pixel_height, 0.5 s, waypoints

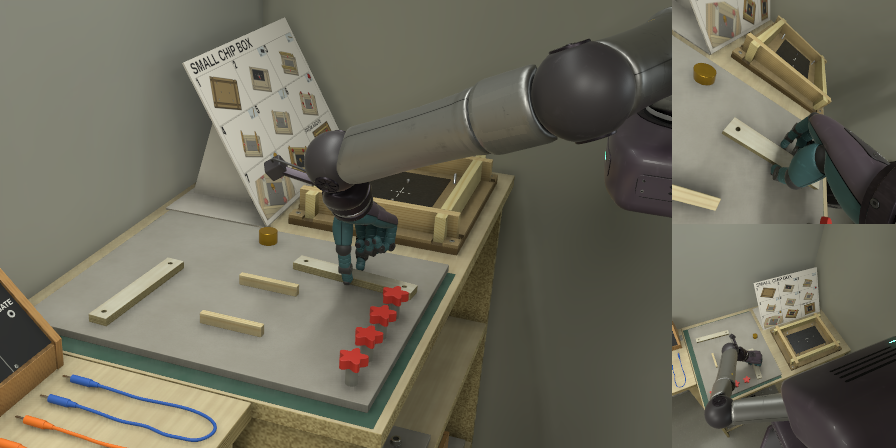R 52 597 1175, 0 100 0, 44 -1 90, 17, tips 15 25 125, 15 70 125, 6 43 74, -10 40 66, -21 39 60. Base. Camera 630, 2 41 91, 100 -4 0

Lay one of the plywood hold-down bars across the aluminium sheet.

R353268031500499501483t501515497i501486497m500500497r500500497l500500497 B500500500
